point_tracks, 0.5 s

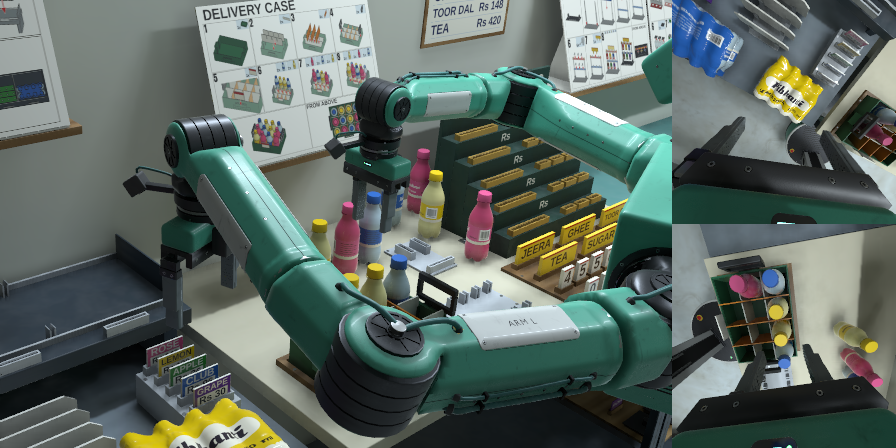R 62 -9 1527, -7 90 42, -70 -35 62, 54. L -172 95 1145, -7 90 43, 46 -36 81, 110. Base. Camera 901, 7 -90 -43
0: (377.3, 152.4, 1.477)
1: (386.7, 225.2, 1.504)
2: (355.5, 210.4, 1.550)
10: (201.9, 212.4, 1.093)
11: (229.8, 275.9, 1.197)
12: (171.1, 318.9, 1.092)
base: (0.000, 0.000, 0.000)

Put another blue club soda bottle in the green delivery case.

0: (393.1, 112.9, 1.573)
1: (402.4, 181.6, 1.603)
2: (371.1, 169.4, 1.646)
10: (202.1, 212.2, 1.093)
11: (229.9, 275.8, 1.197)
12: (171.2, 318.7, 1.092)
